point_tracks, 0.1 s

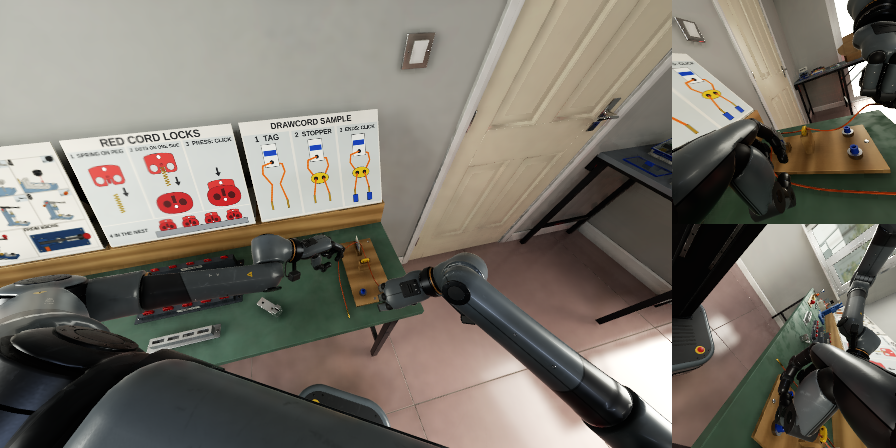R 144 206 605, -10 39 92, -97 17 -18, 0, tips 17 38 107, 24 51 109, 6 44 67, -13 42 60. L -8 119 694, 40 62 67, -69 69 -22, 4, tips 18 -32 107, 25 -61 109, 6 -44 75, -13 -40 67. Base. Head 15 49. Camera 1454, 0 -66 -75
0: (405.7, 295.4, 0.495)
1: (391.8, 298.6, 0.607)
2: (384.9, 300.2, 0.604)
3: (0.017, 0.038, 0.107)
4: (0.024, 0.051, 0.109)
5: (0.006, 0.044, 0.067)
6: (-0.013, 0.042, 0.060)
10: (314.3, 239.4, 0.613)
11: (329.7, 264.3, 0.691)
12: (335.1, 258.7, 0.696)
13: (0.018, -0.032, 0.107)
14: (0.025, -0.061, 0.109)
15: (0.006, -0.044, 0.075)
16: (-0.013, -0.040, 0.067)
base: (0.000, 0.000, 0.000)
head: (0.260, 0.850)

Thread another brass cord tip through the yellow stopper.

0: (409.4, 288.9, 0.500)
1: (391.3, 291.2, 0.613)
2: (385.0, 293.8, 0.607)
3: (0.018, 0.041, 0.106)
4: (0.023, 0.046, 0.105)
5: (0.006, 0.044, 0.066)
6: (-0.014, 0.042, 0.059)
10: (321.1, 250.7, 0.589)
11: (333.1, 277.1, 0.665)
12: (339.8, 272.0, 0.669)
13: (0.018, -0.031, 0.107)
16: (-0.013, -0.040, 0.066)
